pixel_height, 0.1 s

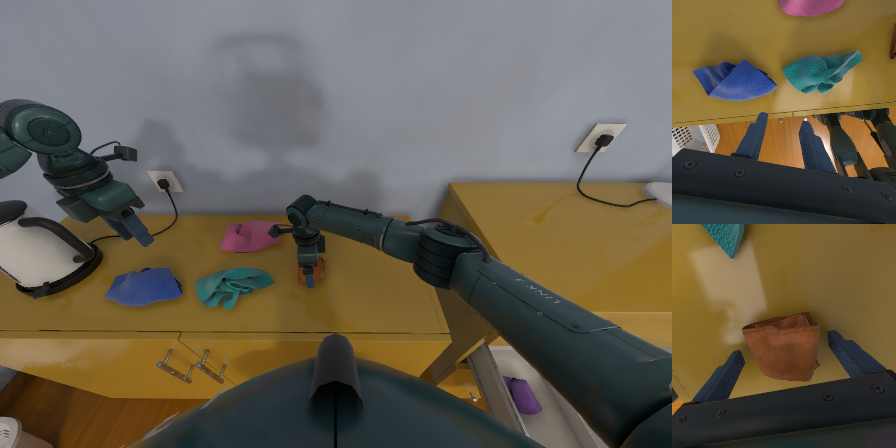R -73 533 389, 0 100 0, -8 0 100, 105. L -393 318 305, 0 100 0, 94 0 -33, 40. Base. Head 0 43. Camera 797, 0 68 73, 100 0 0

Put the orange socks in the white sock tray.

R310268256500500500500 L135235479 B500500500 E500500
